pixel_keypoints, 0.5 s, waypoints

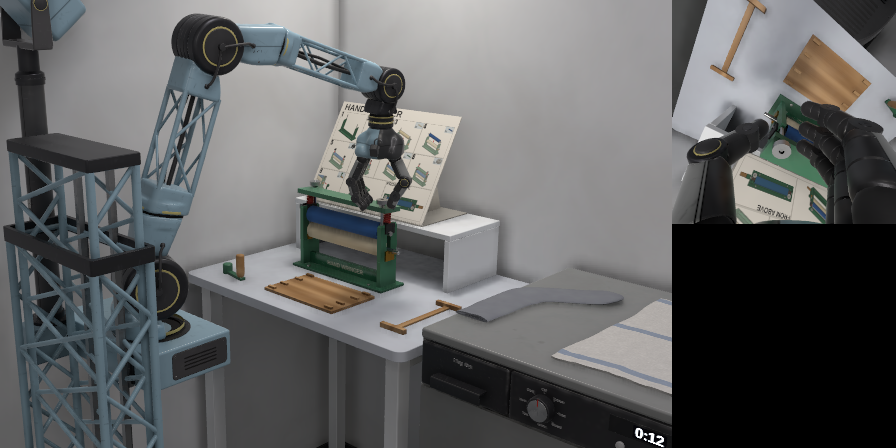R 102 -60 2160, -2 96 28, -97 -9 24, 40, tips 0 -33 175, 30 30 178, 0 31 178, -30 30 178. Camera 754, 0 -96 -26

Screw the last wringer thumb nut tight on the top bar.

R556383526568455525542453526t500500500i500500500m500500500r500499499
